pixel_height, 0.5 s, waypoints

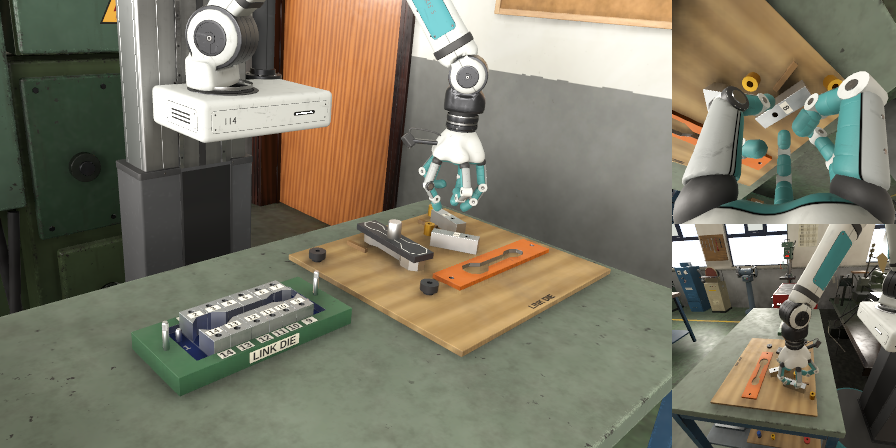R 253 391 1148, 0 100 0, 90 0 43, 39, tips 0 -31 147, 26 -8 108, 16 21 146, -15 21 147, -25 -9 108. Base. Camera 457, 2 36 93, 100 -6 0

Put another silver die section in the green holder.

R448215037500500500501t500499500i500500500m500500500r499500500l500500500 B500500500
